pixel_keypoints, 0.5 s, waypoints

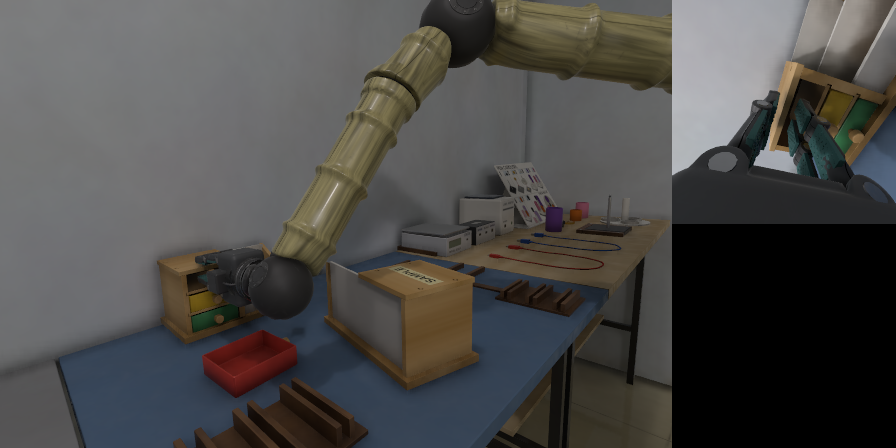R -225 80 663, -65 -2 76, 10 99 11, 24. Base. Camera 306, -5 -99 -16

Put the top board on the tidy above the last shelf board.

R413553468379531473383567470 B500500500
